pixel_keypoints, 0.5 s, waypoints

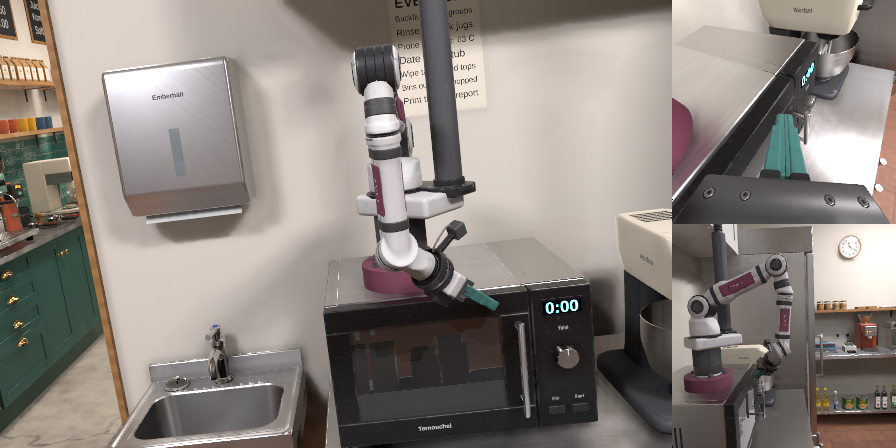R 273 141 1195, 73 40 55, 45 32 -83, 0. Camera 1546, -12 -97 -19

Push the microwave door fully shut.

R592547439640571452662611388
